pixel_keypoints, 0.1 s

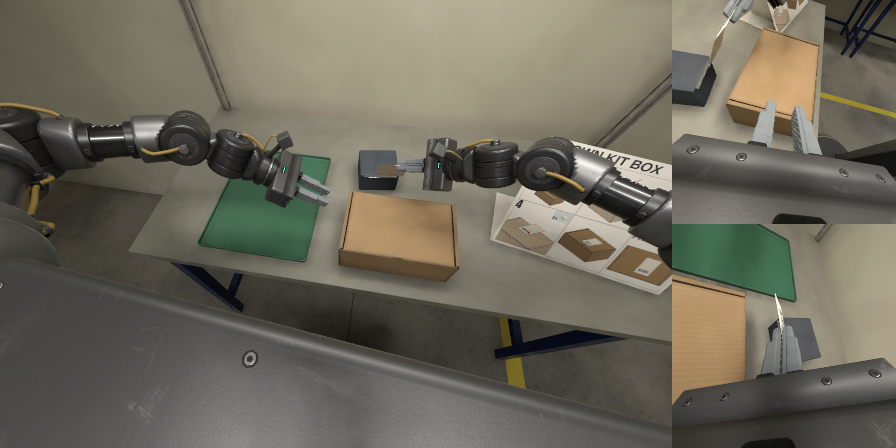R 165 -143 665, -67 -15 73, 6 -99 -15, 0. L -29 -64 610, 85 35 41, -10 85 -51, 21. Base. Head 14 59. Camera 699, 0 -52 -85

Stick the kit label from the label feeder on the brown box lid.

R619442451570439458571430459 L464417520506461544507451525 B500500500 E499500
